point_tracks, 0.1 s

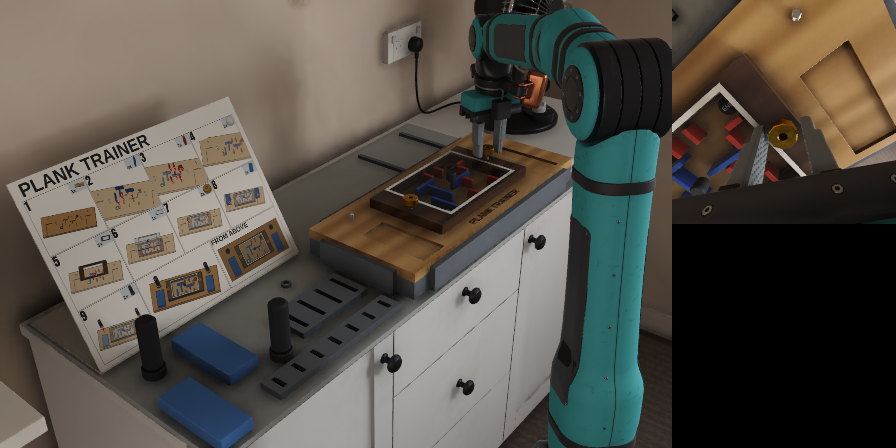R 299 -149 1603, 3 86 50, 91 -23 35, 35. Camera 792, -3 -86 -50
0: (490.9, 89.5, 1.543)
1: (474.8, 150.0, 1.594)
2: (498.5, 144.4, 1.613)

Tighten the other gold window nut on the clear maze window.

0: (491.1, 89.1, 1.543)
1: (480.7, 151.9, 1.584)
2: (493.2, 141.9, 1.623)
